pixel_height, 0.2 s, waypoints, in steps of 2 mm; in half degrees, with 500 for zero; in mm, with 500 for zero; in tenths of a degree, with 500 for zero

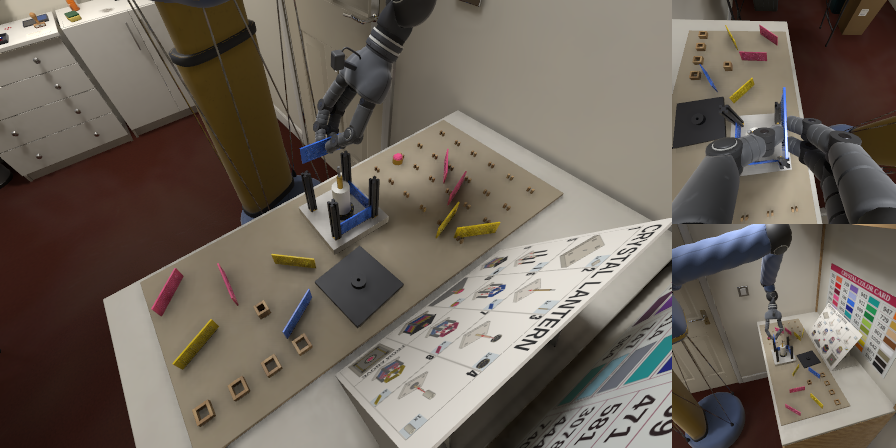R -40 399 516, -54 82 -21, -43 -5 90, 0, tips 0 -10 176, 15 10 178, -15 11 178. Base. Camera 1472, -6 79 61, 100 7 0

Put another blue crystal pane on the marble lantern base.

R331144530501495503500t500520489i500482492m500483492 B500499500
